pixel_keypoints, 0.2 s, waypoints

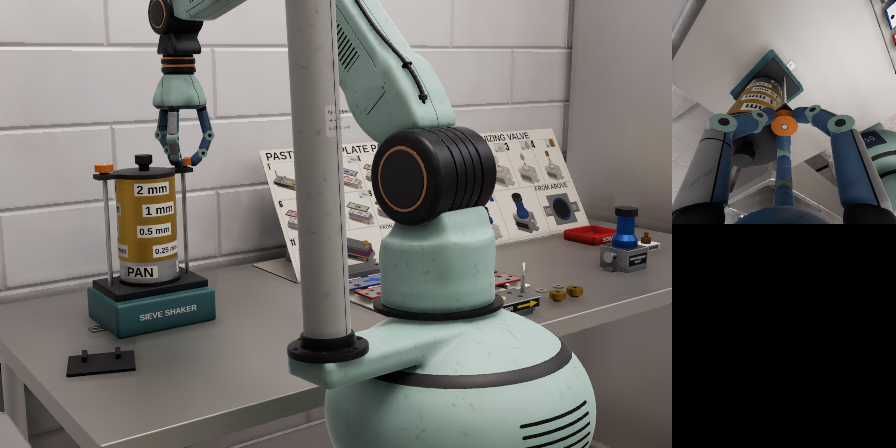R -275 -116 1470, 1 98 19, 81 10 -58, 23, tips 0 -19 145, 16 10 146, -18 10 146. Base. Camera 460, 0 -98 -20

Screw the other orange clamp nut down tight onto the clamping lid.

R343298498333400495359401502t500494500i504502500m497501500 B500500500
